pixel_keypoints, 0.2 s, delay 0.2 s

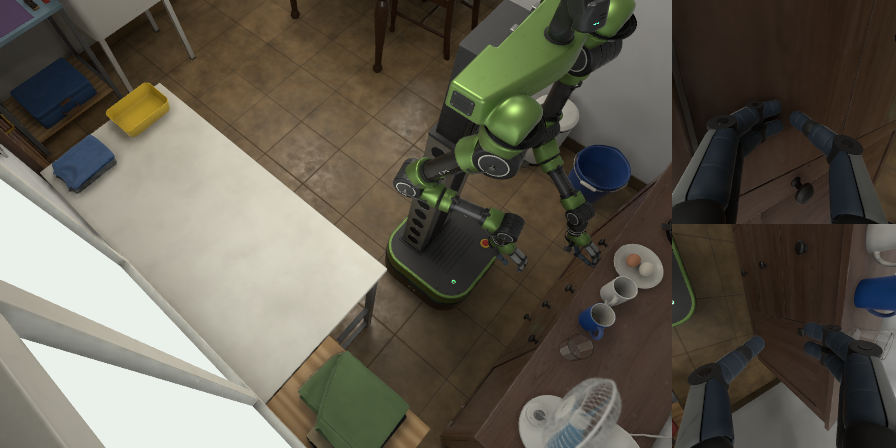R 628 142 1622, 53 64 55, 57 21 -80, 44, tips 0 -31 146, 12 30 147, -12 30 147. L 993 148 1775, 54 82 16, -31 2 95, 7, tips 0 15 145, 12 -11 146, -12 -7 144. Base. Camera 1827, -3 -42 -91

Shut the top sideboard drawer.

R663527500666554503684563497t500500500i500500500m500500500 L738518501748555504756556497t500500499i500496501m500485505 B500500500
